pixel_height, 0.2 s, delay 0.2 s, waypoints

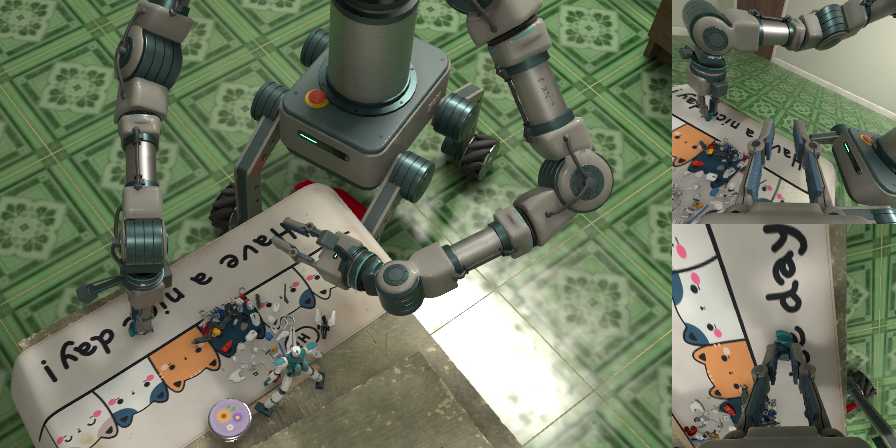R -285 1515 832, -14 99 -7, -46 -1 89, 16. L -33 1345 894, -79 22 57, 51 -28 81, 24. Camera 1554, 3 83 56, 100 -3 0

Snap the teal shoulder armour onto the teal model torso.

R139316041500500498494 L287234209500500500500
